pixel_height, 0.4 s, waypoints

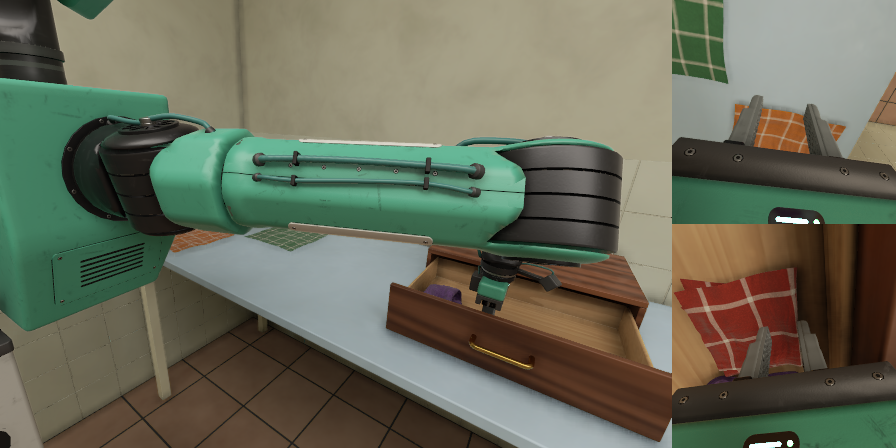R 340 403 579, -1 100 1, -57 0 -82, 29. L -379 301 1101, 1 100 0, -56 1 -83, 45. Base. Camera 462, 1 31 95, 100 -4 0

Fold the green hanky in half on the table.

R488292132500500500509 L227205162500500500500 B500500500
